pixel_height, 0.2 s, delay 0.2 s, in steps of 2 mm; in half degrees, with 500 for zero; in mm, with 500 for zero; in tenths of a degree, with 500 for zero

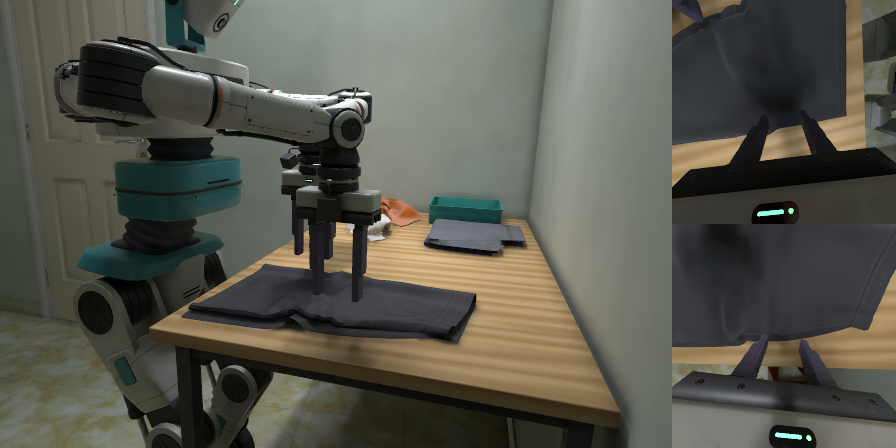R 7 267 692, 1 100 0, 92 -1 -40, 58. L -43 263 908, 0 100 1, -92 -1 40, 58. Base. Camera 1120, 0 22 98, 100 -2 0

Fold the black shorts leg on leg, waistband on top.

R301289423501500501510 L328256424500500499511 B500500500
